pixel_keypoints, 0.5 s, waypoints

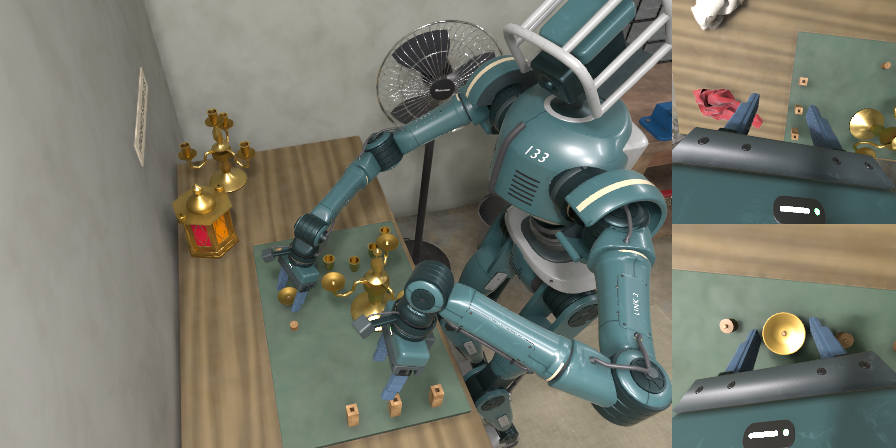R -117 178 1296, -29 79 54, -52 -60 61, 69. L 81 251 880, -26 77 58, -12 -62 77, 66. Base. Camera 1081, -3 -70 -72

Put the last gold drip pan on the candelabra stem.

R464551500458620504446592495
